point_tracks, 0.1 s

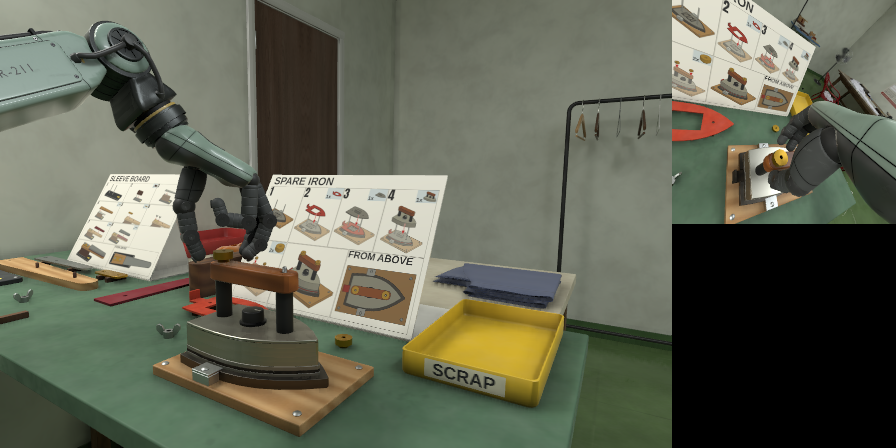R -155 32 586, 0 99 12, 94 -4 35, 46, tips 19 24 148, 31 88 150, 8 89 150, -13 48 80. Base. Camera 1108, 0 -99 -12
0: (219.6, 158.3, 0.572)
1: (197.2, 247.9, 0.575)
2: (246.3, 245.1, 0.598)
3: (0.019, 0.024, 0.148)
4: (0.031, 0.088, 0.150)
5: (0.008, 0.089, 0.150)
6: (-0.013, 0.048, 0.080)
base: (0.000, 0.000, 0.000)

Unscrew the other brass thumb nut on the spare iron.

0: (219.6, 159.2, 0.572)
1: (198.2, 248.7, 0.576)
2: (245.4, 245.9, 0.598)
3: (0.019, 0.026, 0.148)
4: (0.031, 0.087, 0.150)
5: (0.008, 0.086, 0.149)
base: (0.000, 0.000, 0.001)
